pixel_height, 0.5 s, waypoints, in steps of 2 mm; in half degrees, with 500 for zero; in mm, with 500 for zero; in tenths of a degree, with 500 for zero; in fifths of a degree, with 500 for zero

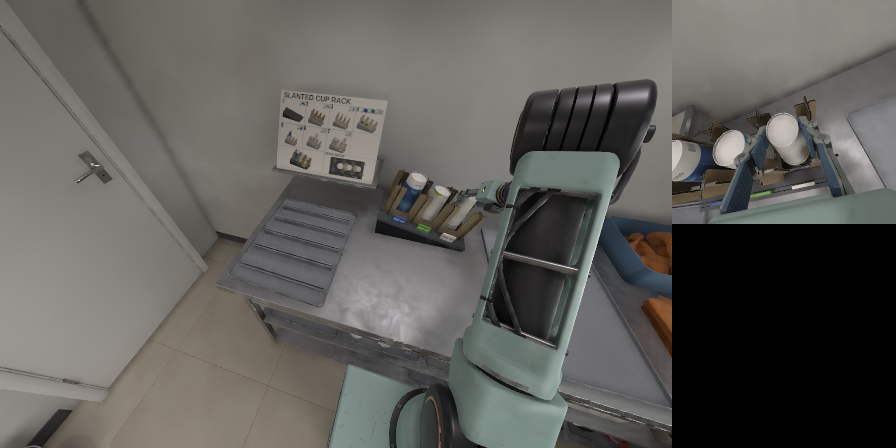R 476 517 608, 4 69 72, 93 24 -28, 52. Base. Head 17 47. Camera 1569, 0 73 68, 100 0 0

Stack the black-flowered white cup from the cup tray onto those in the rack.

R466201517502500500492 B500500500
